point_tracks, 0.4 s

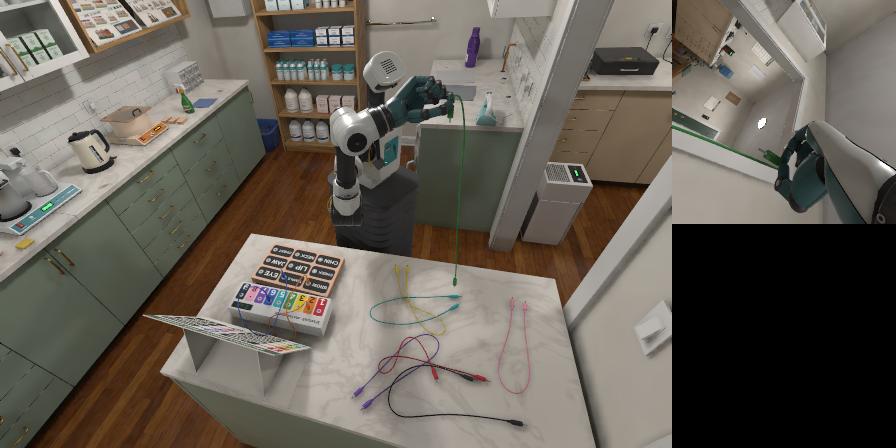R 245 -255 658, 86 6 -50, 35 -79 50, 0, tips 17 38 106, 20 53 108, 6 45 63, -11 43 56, -22 42 52. Base. Camera 1898, -9 -73 -68
0: (398.2, 106.6, 0.719)
1: (453.4, 102.2, 0.653)
2: (455.0, 96.4, 0.663)
3: (0.017, 0.038, 0.106)
4: (0.020, 0.053, 0.108)
5: (0.006, 0.045, 0.063)
6: (-0.011, 0.043, 0.056)
7: (-0.022, 0.042, 0.052)
base: (0.000, 0.000, 0.000)

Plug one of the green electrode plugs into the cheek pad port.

0: (398.3, 106.4, 0.719)
1: (453.6, 102.0, 0.654)
2: (455.1, 96.2, 0.664)
3: (0.019, 0.051, 0.099)
4: (0.021, 0.041, 0.100)
6: (-0.010, 0.043, 0.056)
